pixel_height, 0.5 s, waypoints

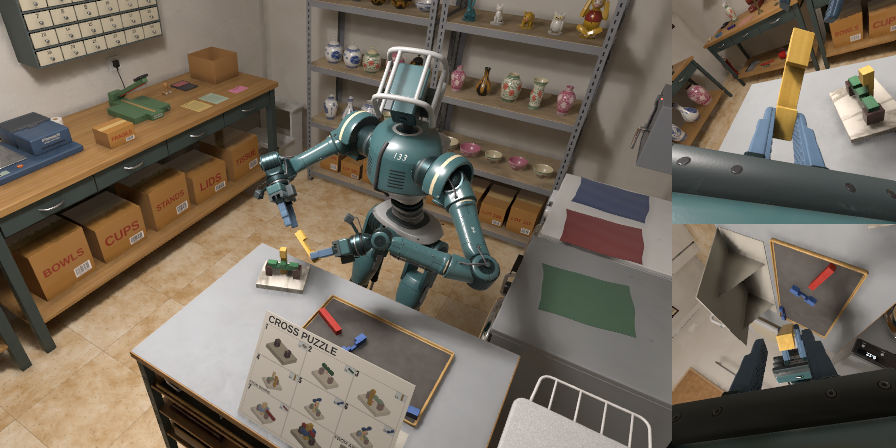R -114 872 1193, 34 63 -69, 31 62 72, 41. L -33 931 1108, -92 38 6, 30 62 73, 21. Base. Camera 1177, 2 59 81, 100 -3 0

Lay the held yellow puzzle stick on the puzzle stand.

R298235281501499501500 L315255246500500500479
